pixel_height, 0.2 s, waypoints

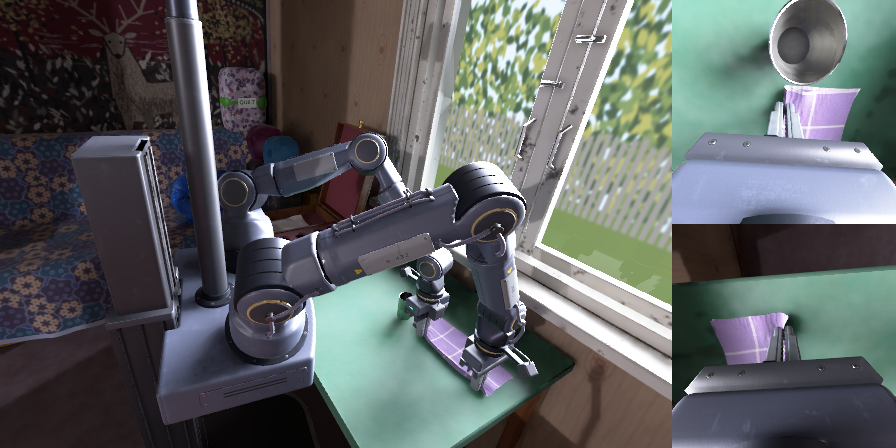R 369 655 530, 5 100 3, -86 6 -51, 2. L 276 655 691, 4 100 3, 86 -5 51, 4. Base. Camera 669, 3 45 89, 100 -6 0

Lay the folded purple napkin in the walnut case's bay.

R477382014499500501503 L421329014500500500502 B500500500
